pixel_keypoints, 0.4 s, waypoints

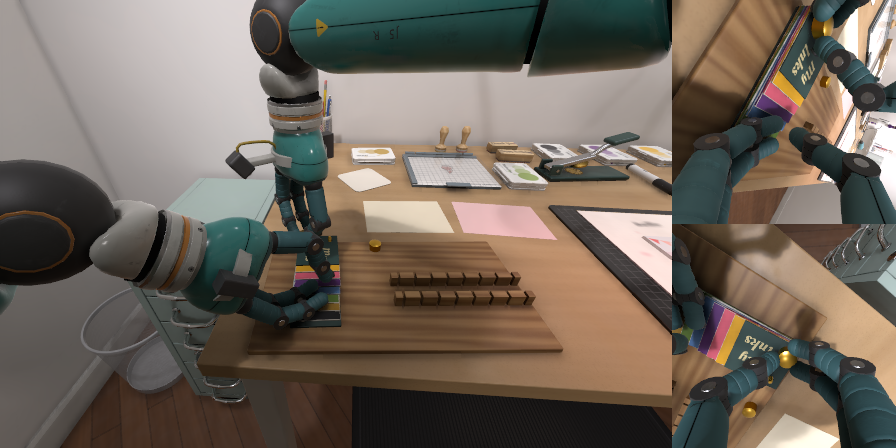R -44 9 402, 0 82 57, -56 -47 68, 7, tips 0 -12 145, 12 12 147, -12 13 147. L -22 70 328, 65 30 69, 49 -87 -8, 7, tips 0 13 145, 12 -9 146, -12 -12 147. Base. Head -1 35. Camera 286, 0 -82 -57

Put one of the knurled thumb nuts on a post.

R461389506466516507469504501t500511495i500492497m500491497 L384558505486572503473606504t500500500i500492502m500499500 B500500500
